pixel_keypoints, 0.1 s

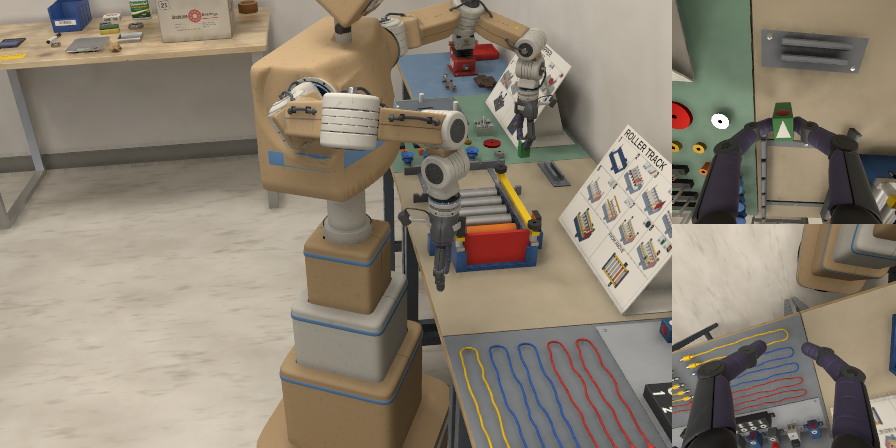R 210 101 1413, 6 86 50, 29 -49 82, 40, tips 0 -29 146, 0 28 146. L 562 -239 2152, 6 86 50, 17 49 -86, 15, tips 0 15 145, 0 -16 146. Base. Camera 995, -5 -86 -50

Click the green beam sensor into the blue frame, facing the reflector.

R606497500603589498608562502t500500500i500499500 L688300481686360485683356479t500474487i500536479 B500500500
